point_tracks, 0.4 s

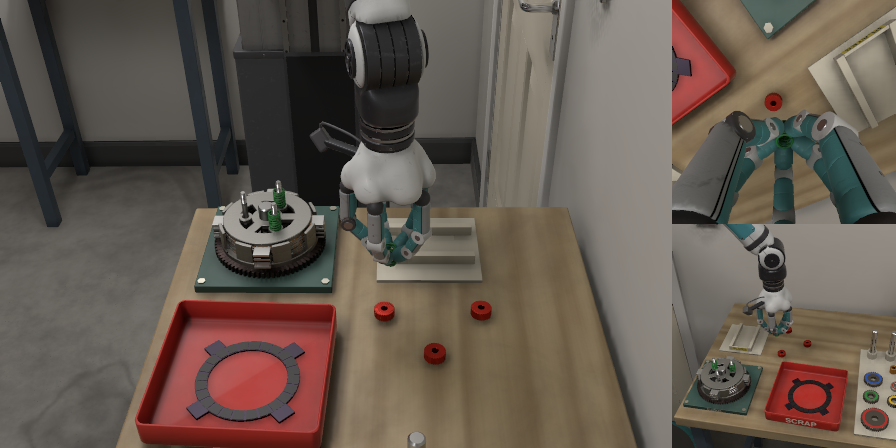R 64 27 982, 5 80 59, 100 -1 -7, 12, tips 0 -13 146, 13 -4 146, 8 12 146, -8 11 146, -13 -4 146. Base. Camera 1562, -5 -80 -59
0: (386.9, 161.2, 0.911)
1: (375.3, 245.7, 0.983)
2: (401.5, 245.5, 0.981)
3: (0.000, -0.013, 0.146)
4: (0.013, -0.004, 0.146)
5: (0.008, 0.012, 0.146)
6: (-0.008, 0.011, 0.146)
7: (-0.013, -0.004, 0.146)
base: (0.000, 0.000, 0.000)

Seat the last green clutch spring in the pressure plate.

0: (318.4, 119.7, 0.940)
1: (315.9, 204.3, 1.012)
2: (332.0, 204.3, 1.011)
3: (0.000, -0.003, 0.140)
4: (-0.001, 0.000, 0.138)
5: (0.000, -0.001, 0.137)
6: (0.001, -0.001, 0.137)
7: (0.001, 0.000, 0.138)
